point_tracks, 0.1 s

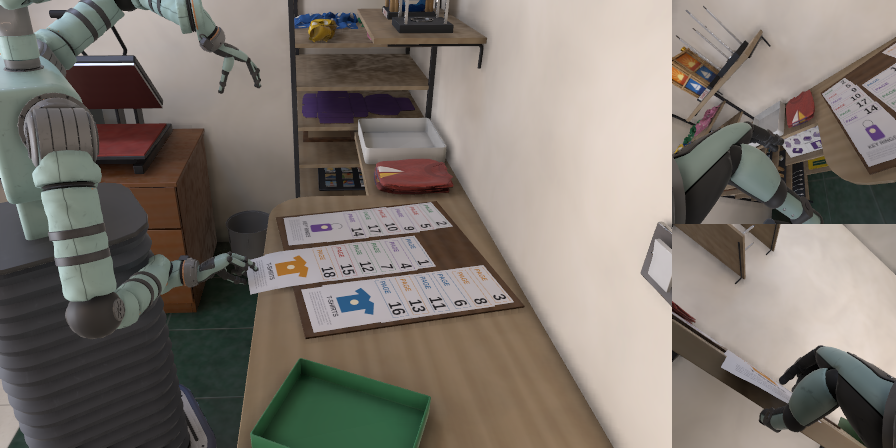R -208 119 1255, 79 42 44, 61 -64 -48, 23, tips 13 14 105, 13 64 105, 5 37 62. L -242 -345 1334, 0 87 49, -84 27 -47, 81, tips 13 10 103, 18 -89 104, 3 -90 105. Base. Camera 722, 0 -87 -49
0: (201.4, 253.4, 1.202)
1: (242.5, 278.7, 1.265)
2: (252.1, 268.0, 1.245)
3: (0.013, 0.014, 0.105)
4: (0.013, 0.064, 0.105)
5: (0.005, 0.037, 0.062)
10: (234.3, 35.9, 1.275)
11: (219.9, 88.7, 1.310)
12: (256.9, 82.9, 1.358)
13: (0.013, 0.010, 0.103)
14: (0.018, -0.089, 0.104)
15: (0.003, -0.090, 0.105)
base: (0.000, 0.000, 0.000)

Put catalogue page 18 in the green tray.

0: (211.8, 252.6, 1.207)
1: (251.9, 278.1, 1.271)
2: (261.8, 267.4, 1.250)
4: (0.013, 0.063, 0.105)
5: (0.005, 0.037, 0.063)
10: (234.5, 36.0, 1.275)
11: (220.1, 88.8, 1.310)
12: (257.1, 83.0, 1.358)
